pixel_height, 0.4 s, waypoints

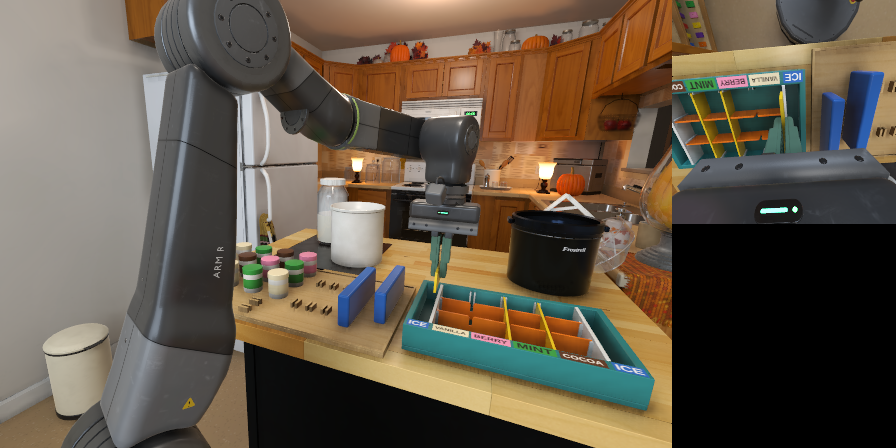R 187 202 550, -1 100 0, -92 -1 40, 3. Base. Camera 337, 0 22 98, 100 -2 0

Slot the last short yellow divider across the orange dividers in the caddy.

R474291103500500499497 B500500500
